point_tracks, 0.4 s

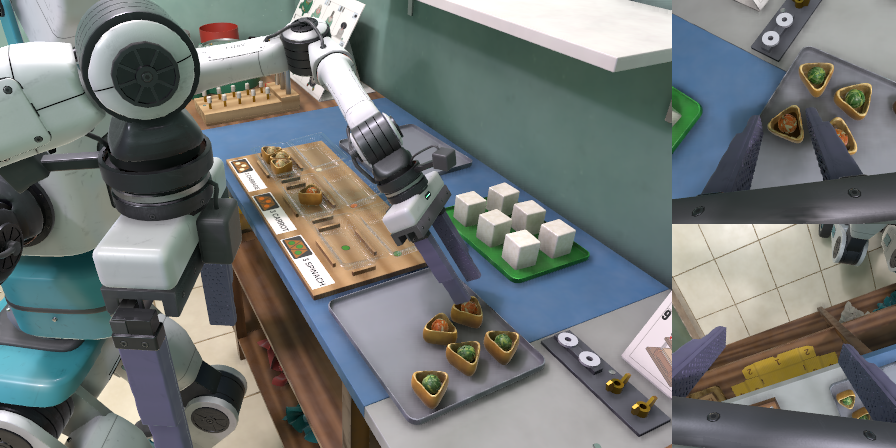R -112 121 465, 1 84 55, 9 -55 83, 128. L 196 90 852, 54 82 21, -45 49 -75, 50. Base. Camera 616, -1 -84 -55
0: (175.6, 251.3, 0.399)
1: (170.2, 446.8, 0.403)
2: (222.2, 308.4, 0.527)
10: (424.3, 217.7, 0.827)
11: (457.6, 295.8, 0.826)
12: (470.4, 269.8, 0.878)
base: (0.000, 0.000, 0.000)

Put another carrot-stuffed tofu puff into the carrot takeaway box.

0: (175.4, 251.3, 0.399)
1: (170.0, 446.7, 0.404)
2: (222.0, 308.2, 0.527)
10: (425.3, 218.6, 0.828)
11: (459.2, 296.3, 0.827)
12: (471.6, 270.1, 0.879)
